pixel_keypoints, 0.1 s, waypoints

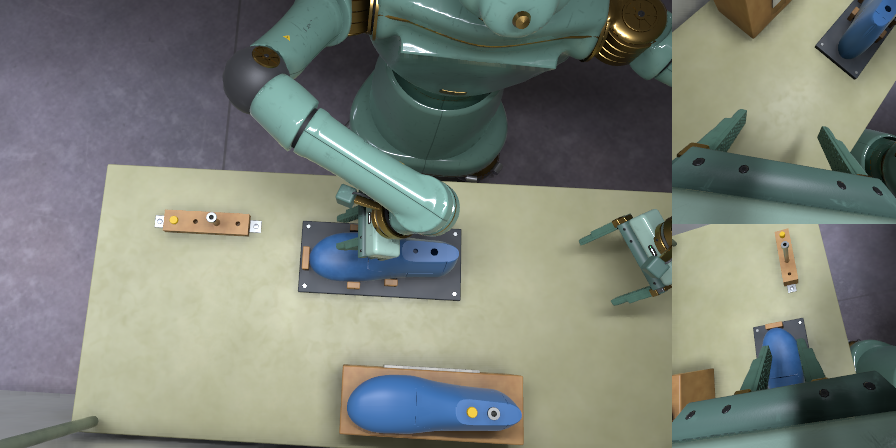R 15 13 987, -52 18 84, 2 -98 22, 36. L 447 75 998, -45 38 81, -40 -89 20, 100. Base. Camera 1114, -1 -21 -98

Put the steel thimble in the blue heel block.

R485472516450519515450471515 L829529500748518500783615500 B500500500
